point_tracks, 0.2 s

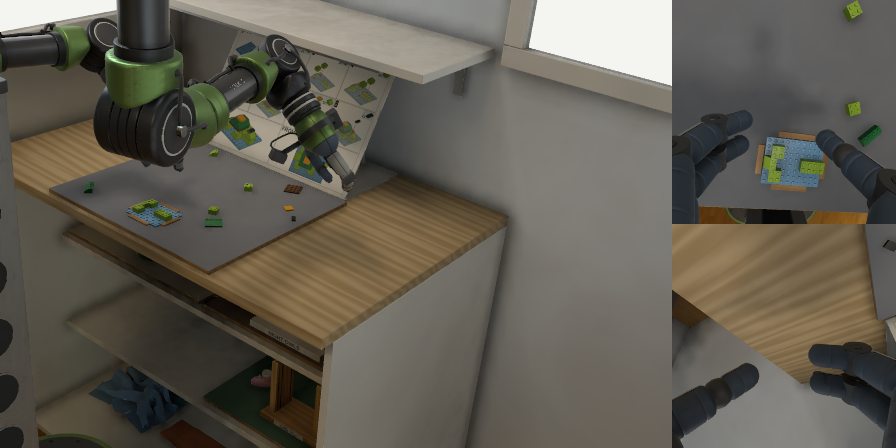R 10 -68 1519, 37 69 61, -44 -45 78, 35, tips 0 -27 129, 12 26 130, -12 26 130. L -320 -120 1660, 16 79 59, 82 23 -52, 53, tips 0 35 146, 12 -33 147, -12 -36 147. Base. Camera 779, 8 -88 -46
0: (313.6, 129.0, 1.445)
1: (348.4, 189.5, 1.497)
2: (333.8, 176.0, 1.540)
3: (0.000, -0.027, 0.129)
4: (0.012, 0.026, 0.130)
5: (-0.012, 0.026, 0.130)
10: (144.2, 102.4, 1.589)
11: (176.8, 162.4, 1.641)
12: (148.5, 154.8, 1.679)
13: (0.000, 0.035, 0.146)
14: (0.012, -0.033, 0.147)
15: (-0.012, -0.036, 0.147)
base: (0.000, 0.000, 0.000)

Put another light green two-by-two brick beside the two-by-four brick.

0: (313.5, 129.0, 1.445)
1: (348.4, 189.6, 1.497)
2: (333.7, 176.0, 1.541)
5: (-0.012, 0.026, 0.131)
10: (158.3, 106.0, 1.604)
11: (190.6, 161.5, 1.665)
12: (170.3, 157.8, 1.691)
13: (0.000, 0.023, 0.146)
14: (0.012, -0.021, 0.147)
15: (-0.012, -0.023, 0.147)
